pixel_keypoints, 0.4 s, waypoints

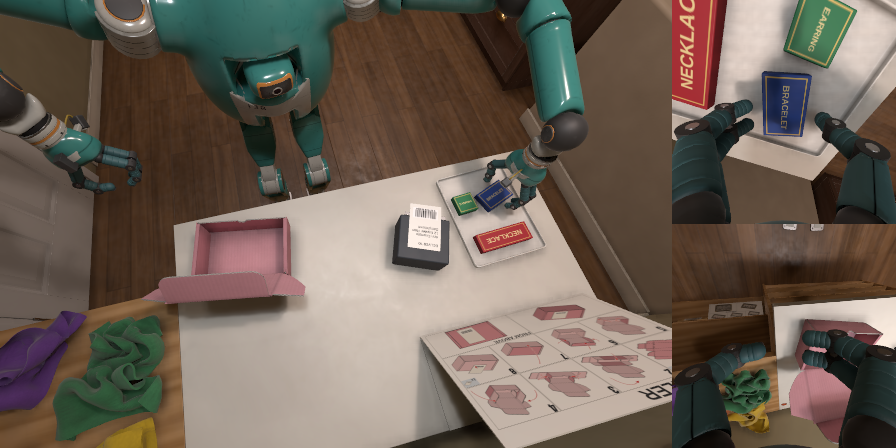R -453 -84 643, 24 45 86, 94 -33 -8, 36, tips 0 -27 130, 12 26 130, -12 26 131. L 433 -89 788, 0 36 93, -57 -77 30, 69, tips 0 44 146, 12 -42 146, -12 -42 146. Base. Camera 751, 0 -36 -93

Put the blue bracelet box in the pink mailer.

R234385500280446500300435501t500500500i500500500m500500500 L683418530649440522668468529t500488499i500511500m500511500 B500500500
